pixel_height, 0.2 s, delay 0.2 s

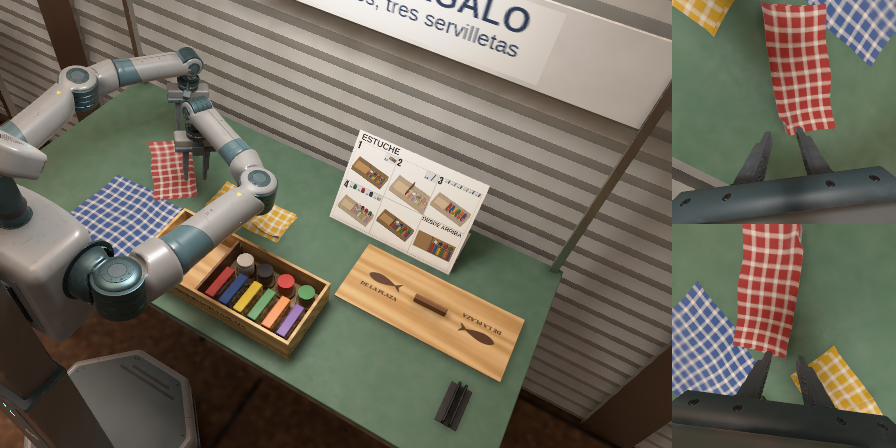R -341 1311 1266, -13 99 -4, 95 14 27, 45. L -404 1311 1492, -13 99 -4, -95 -14 -26, 45. Base. Camera 1390, 6 77 64, 100 -8 0

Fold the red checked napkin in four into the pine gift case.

R194174077500498500500 L185126078500497500500
